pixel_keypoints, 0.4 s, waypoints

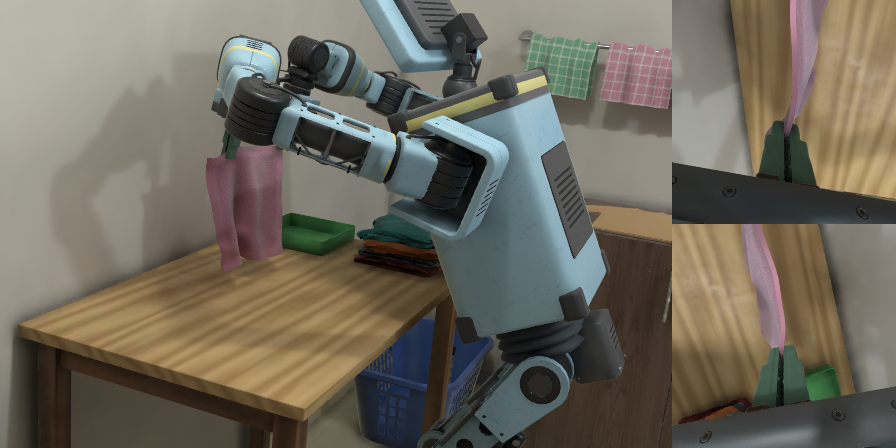R -128 -181 2026, -33 92 20, -84 -38 39, 3. L -223 -150 1880, -26 91 31, 74 39 -54, 3. Base. Camera 1461, 8 -96 -26

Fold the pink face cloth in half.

R462269488449349488443346487 L422277480410364477403360473 B500500500
